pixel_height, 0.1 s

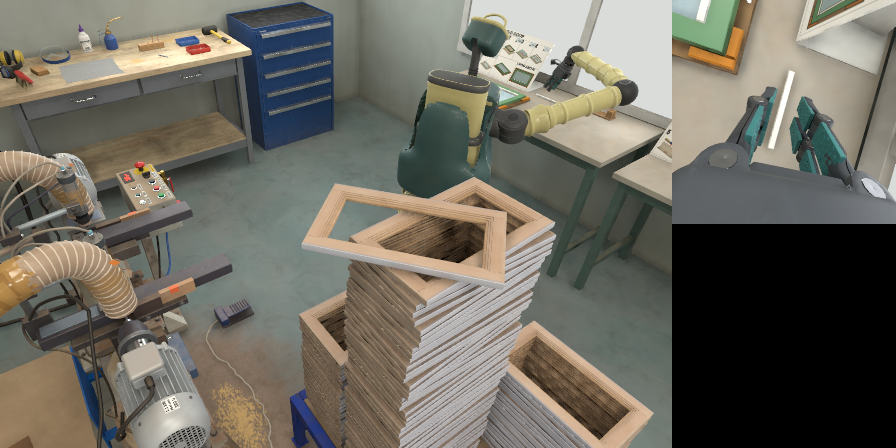R 1235 1063 2628, -20 91 37, 82 -5 57, 30. Base. Camera 1153, 0 62 78, 100 0 0

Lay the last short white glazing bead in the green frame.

R548088069498501503503 B500500500
